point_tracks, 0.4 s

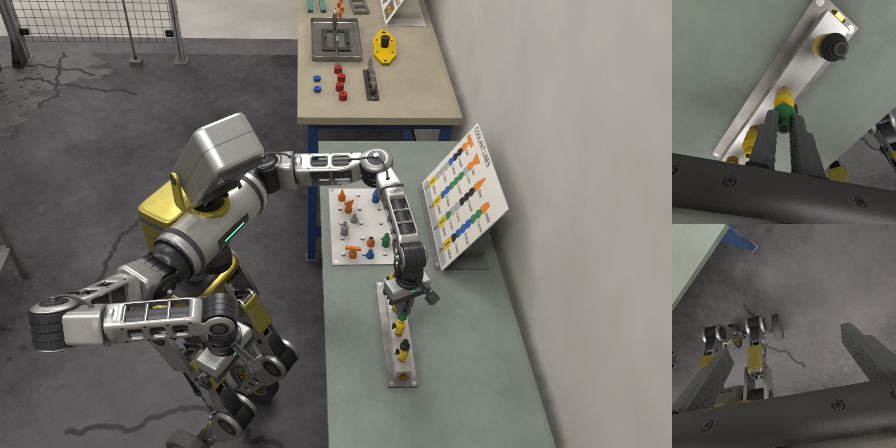R -215 311 1247, -3 72 70, -50 59 -63, 110. L 176 227 1616, -3 72 69, -91 28 -32, 14. Base. Camera 2193, 3 -72 -70
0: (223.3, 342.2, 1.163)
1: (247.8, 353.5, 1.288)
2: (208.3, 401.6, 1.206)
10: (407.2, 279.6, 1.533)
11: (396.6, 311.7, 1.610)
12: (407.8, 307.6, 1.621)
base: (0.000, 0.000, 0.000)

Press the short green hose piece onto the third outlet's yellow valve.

0: (223.2, 342.2, 1.163)
1: (247.7, 353.5, 1.288)
2: (208.3, 401.6, 1.206)
10: (406.3, 284.3, 1.545)
11: (398.1, 315.1, 1.625)
12: (404.7, 312.7, 1.631)
